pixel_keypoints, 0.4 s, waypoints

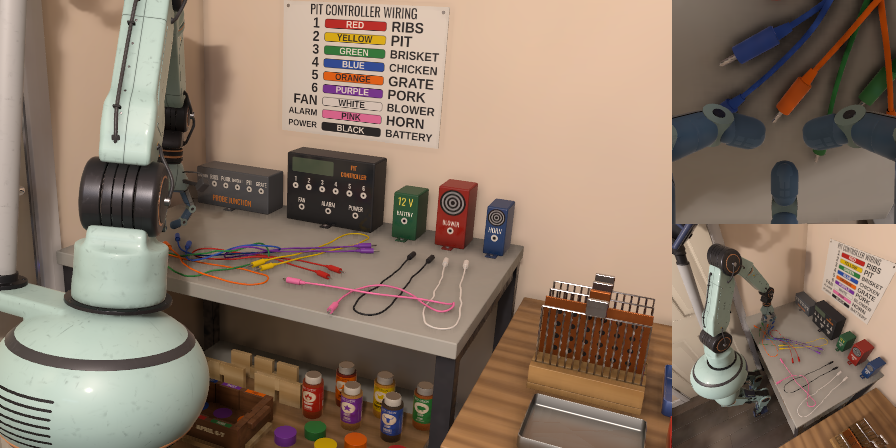R -373 11 1553, -12 96 25, -80 6 -60, 27, tips 0 -21 133, 18 11 132, -18 11 132. Base. Camera 529, 4 -95 -30

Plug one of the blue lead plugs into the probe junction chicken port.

R345431523352510521328509526t500500500i501500500m500500500 B500500500
